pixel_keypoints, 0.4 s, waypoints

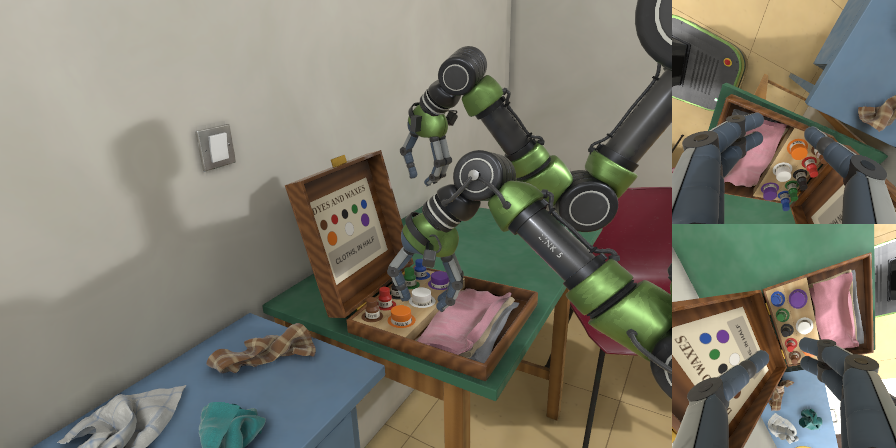R 189 -108 1012, -1 90 43, 66 33 -68, 33, tips 0 -25 145, 12 25 147, -12 25 147. L 151 123 797, 0 90 43, -96 -12 25, 45, tips 0 31 146, 12 -30 147, -12 -30 147. Base. Camera 1357, -10 -93 -34

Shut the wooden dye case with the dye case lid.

R542291512535374503551378509t500501500i500498500m500499500 L580514443552607445595615452i500500500m500500500 B500500500
